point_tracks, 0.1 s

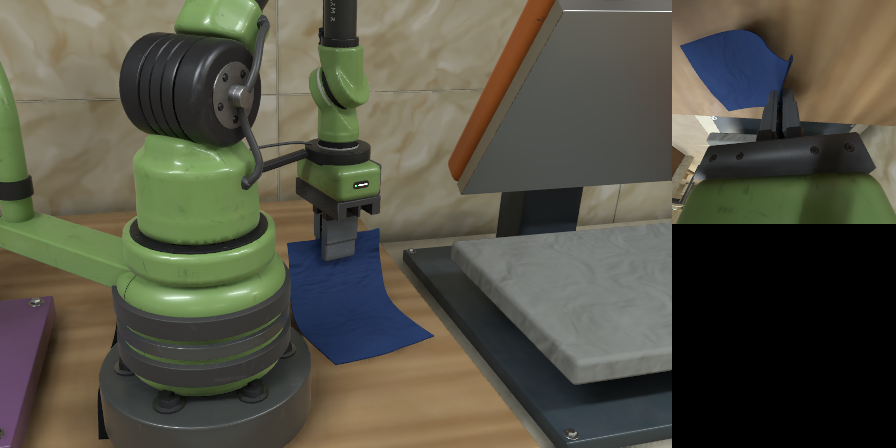R -1 24 735, -3 93 38, -50 -34 79, 3. Camera 369, 3 -92 -38
0: (337.0, 140.4, 0.689)
1: (339.3, 248.0, 0.726)
2: (328.9, 240.4, 0.744)

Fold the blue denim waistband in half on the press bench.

0: (338.6, 139.2, 0.686)
1: (340.5, 246.9, 0.723)
2: (331.3, 240.4, 0.739)
